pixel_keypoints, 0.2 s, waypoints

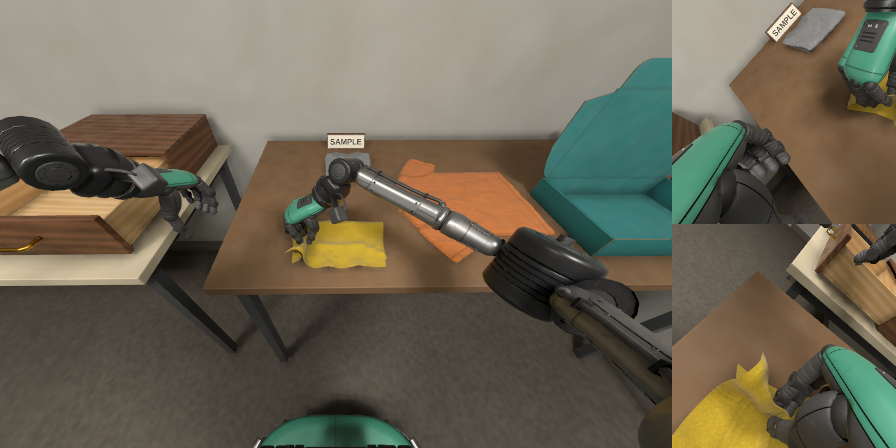R -83 41 571, -1 70 72, -100 -1 -1, 3, tips 15 33 125, 21 50 125, 4 53 125, -13 47 122, -28 49 109. L -274 -10 448, -1 69 72, -26 69 -67, 52, tips 15 -14 124, 21 -81 125, 3 -81 125, -12 -81 121, -27 -83 109. Base. Head 0 36. Camera 452, 0 -70 -71

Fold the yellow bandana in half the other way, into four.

R462471505470524504464524504t500509499i500499500m500497499r500500500l500500500 L331413501349512496375472505t500500500i500500500r500500500l500500500 B500500500
